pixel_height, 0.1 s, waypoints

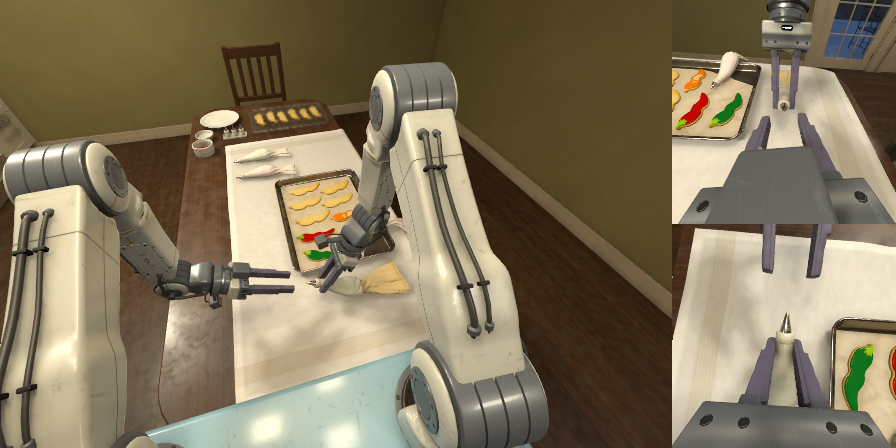R -35 648 407, -46 88 -15, -27 3 96, 22. L -120 605 384, 87 42 24, 32 -15 -93, 38. Camera 731, 0 72 69, 100 0 0

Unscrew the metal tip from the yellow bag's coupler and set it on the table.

R322282083502501504494 L296282113498499499500
